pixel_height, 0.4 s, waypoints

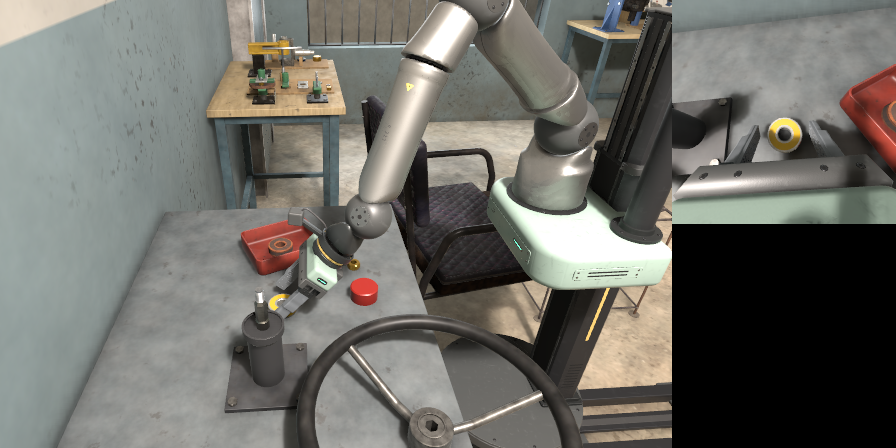R -95 559 631, -66 75 -3, -5 0 100, 70. Base. Camera 589, 0 54 84, 100 0 0

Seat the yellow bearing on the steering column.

R282300019500500500500 B500500500
